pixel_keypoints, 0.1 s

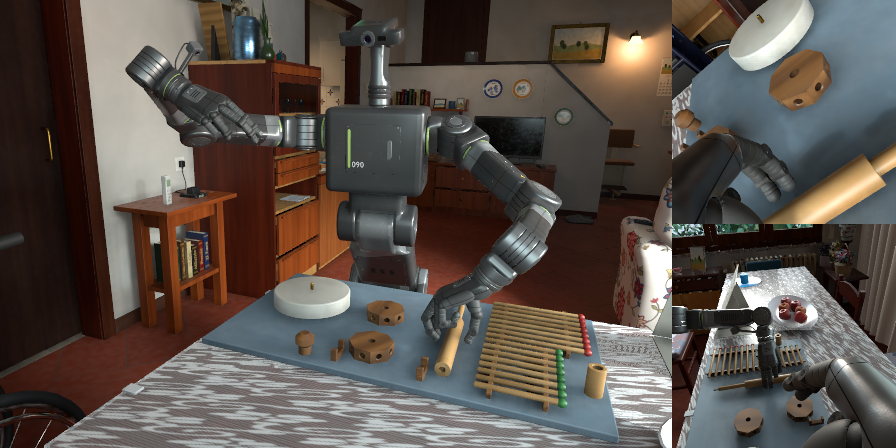R -203 -189 1016, 52 65 56, 66 11 -74, 96, tips 15 -12 123, 23 106 124, 6 106 125, -10 41 66, -22 39 60. L 229 218 942, -1 97 25, 94 9 -34, 45, tips 15 -17 124, 24 -77 125, 6 -77 125, -10 -40 66, -22 -39 60. Base. Camera 476, 1 -97 -24

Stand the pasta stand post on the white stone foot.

R366298500t500500500i500500500r500500500l500500500 L619582502632672501596662503t500500500i500500500m500500500r500500499l500500499 B500500500
